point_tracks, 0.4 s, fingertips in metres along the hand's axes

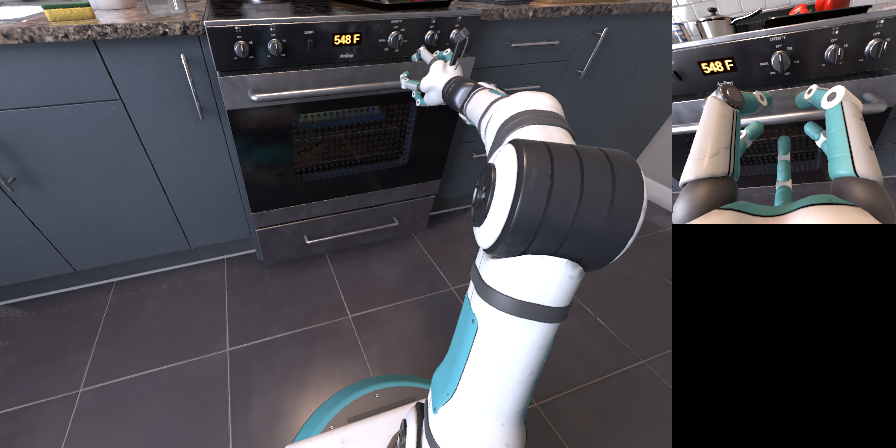R 217 -392 760, -28 -64 72, 46 57 68, 56, tips 0 -36 147, 33 -11 146, 21 29 146, -21 29 147, -34 -11 146. Base. Head -16 41. Camera 1018, 0 -75 -66
0: (444.8, 84.9, 0.673)
1: (415.3, 57.0, 0.734)
2: (423.2, 84.1, 0.786)
3 thumb: (0.000, -0.036, 0.147)
4 index: (0.033, -0.011, 0.146)
5 middle: (0.021, 0.029, 0.146)
6 ring: (-0.021, 0.029, 0.147)
7 little: (-0.034, -0.011, 0.146)
base: (0.000, 0.000, 0.000)
head: (-0.279, 0.722)

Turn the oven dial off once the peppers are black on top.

0: (448.6, 101.9, 0.673)
1: (422.4, 70.8, 0.734)
2: (423.1, 100.4, 0.786)
6 ring: (-0.021, 0.029, 0.146)
7 little: (-0.033, -0.011, 0.146)
